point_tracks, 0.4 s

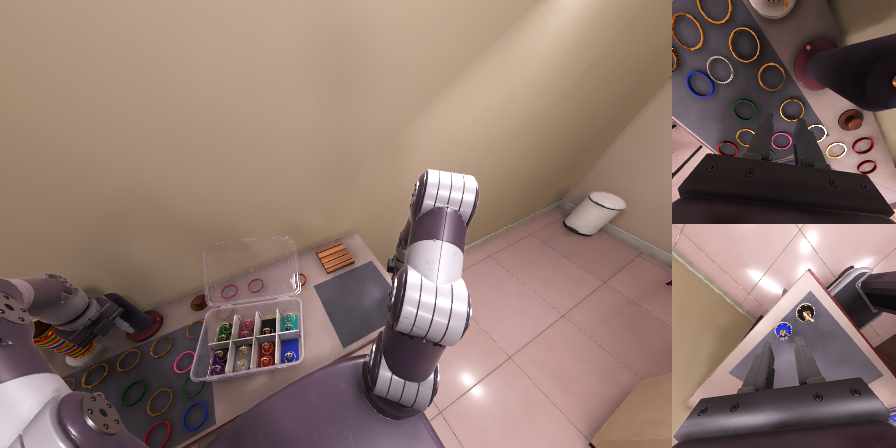R 208 206 777, -1 72 70, -15 69 -71, 30. L -574 298 594, 0 72 70, 32 -66 68, 30. Base. Camera 1618, 0 -72 -70
0: (402.8, 261.6, 0.693)
1: (394.8, 276.0, 0.795)
2: (395.4, 288.8, 0.759)
10: (83.1, 315.9, 0.511)
11: (127.7, 326.2, 0.611)
12: (109.0, 345.2, 0.577)
base: (0.000, 0.000, 0.000)

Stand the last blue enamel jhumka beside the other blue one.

0: (402.4, 262.2, 0.695)
1: (394.6, 276.4, 0.797)
2: (395.2, 289.2, 0.761)
10: (82.8, 316.1, 0.510)
11: (127.6, 326.3, 0.611)
12: (108.9, 345.4, 0.577)
